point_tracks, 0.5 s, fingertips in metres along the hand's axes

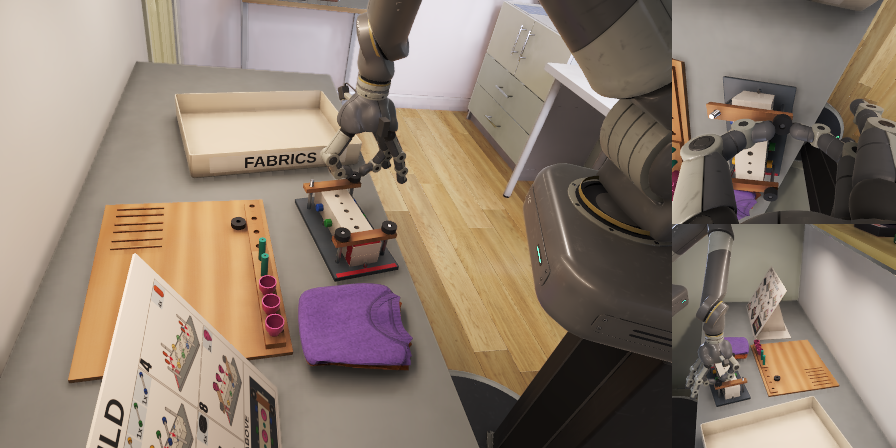R 41 -102 941, -14 77 62, 88 -19 43, 18, tips 0 -23 158, 30 95 176, 0 18 161, -30 97 176. Camera 588, 14 -77 -62
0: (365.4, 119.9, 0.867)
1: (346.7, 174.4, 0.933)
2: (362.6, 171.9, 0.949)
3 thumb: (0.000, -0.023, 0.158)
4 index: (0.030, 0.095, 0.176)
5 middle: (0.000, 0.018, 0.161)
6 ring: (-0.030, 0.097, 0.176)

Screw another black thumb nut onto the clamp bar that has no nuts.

0: (364.4, 120.7, 0.866)
1: (349.4, 171.5, 0.945)
2: (358.7, 176.0, 0.937)
3 thumb: (0.000, -0.016, 0.154)
4 index: (0.030, 0.095, 0.177)
5 middle: (0.000, 0.002, 0.152)
